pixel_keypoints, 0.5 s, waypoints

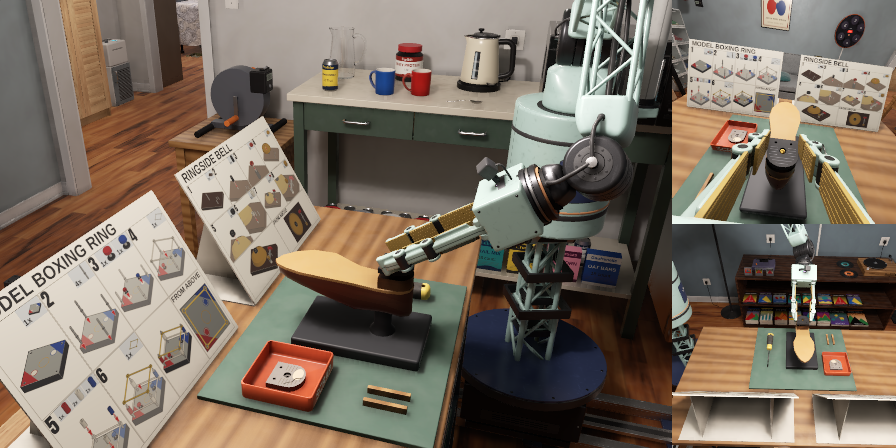R 105 49 1038, -81 38 46, 30 -41 86, 55. Base. Camera 1505, 1 -90 -43

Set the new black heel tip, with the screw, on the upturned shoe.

R623507502556560507564534498 B500500500
